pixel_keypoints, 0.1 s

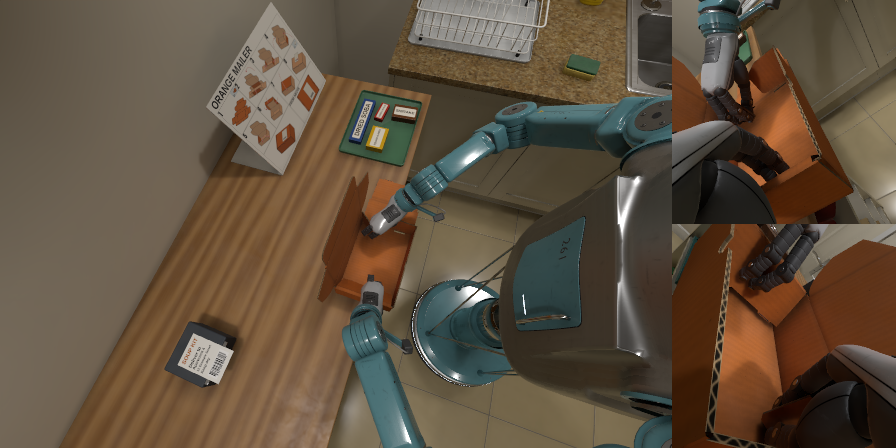R 108 22 898, -23 29 93, -79 50 -35, 0, tips 14 43 123, 21 54 125, 5 54 126. L 93 207 795, 6 45 89, -13 89 -44, 67, tips 15 -9 125, 21 -89 126, 5 -93 125. Base. Camera 1762, -7 -38 -92

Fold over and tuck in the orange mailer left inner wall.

R551493511539508510534513510t509535480i497472484m500481489 L532601507526640511535595503t500497500i500503500m499503500 B500500500
